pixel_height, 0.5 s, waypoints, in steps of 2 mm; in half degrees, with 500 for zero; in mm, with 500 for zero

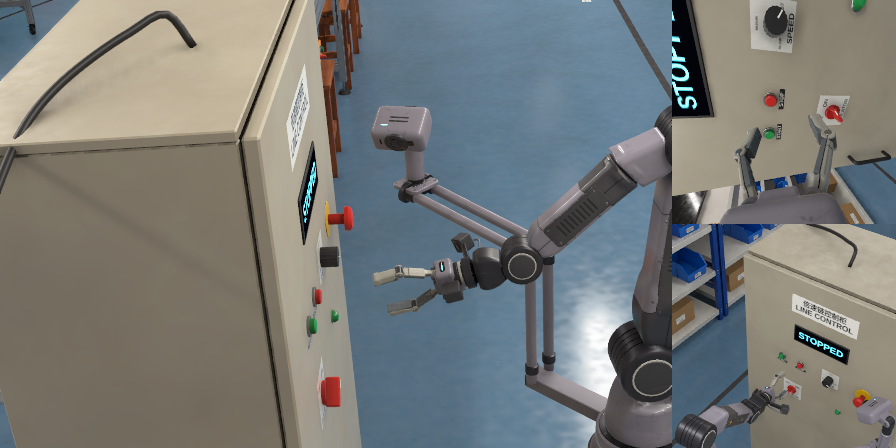R -4 836 1411, -97 24 7, 25 91 33, 61. Camera 2105, -4 45 89, 100 10 0

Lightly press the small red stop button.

R388293635499500500531
